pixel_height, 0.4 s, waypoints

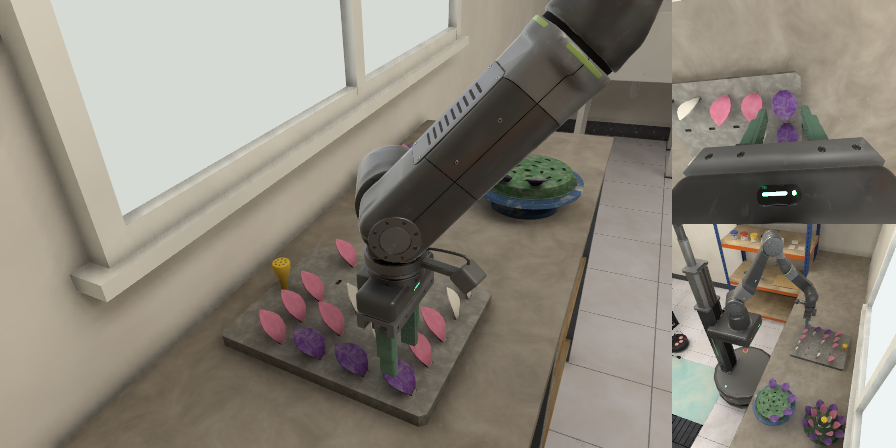R 40 462 476, 1 100 0, -52 0 -85, 48. Base. Camera 547, -4 50 87, 100 8 0

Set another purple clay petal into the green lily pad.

R399371047 B500500500
